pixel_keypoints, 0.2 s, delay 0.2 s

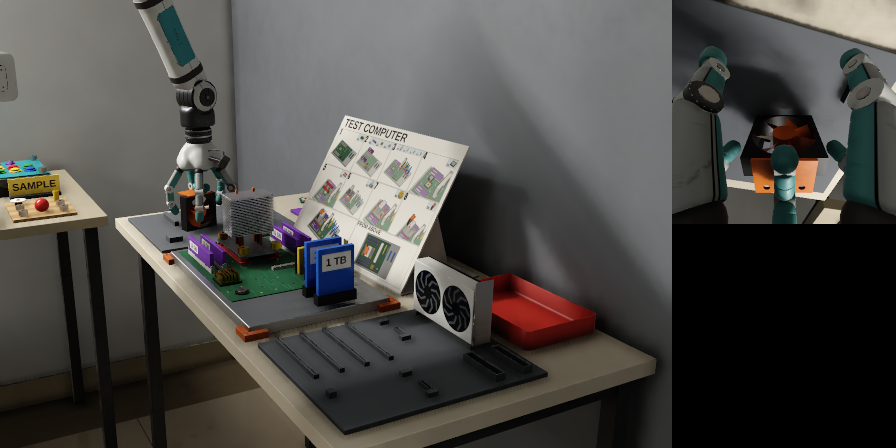R -308 -42 1821, 0 96 29, -98 -6 20, 101, tips 0 -94 145, 88 -29 145, 36 49 147, 13 -17 93, -58 -19 146. Base. Camera 555, 0 -96 -29

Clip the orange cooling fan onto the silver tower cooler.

R363397501390475501343471500i500500500m500500500r497500505l500500500
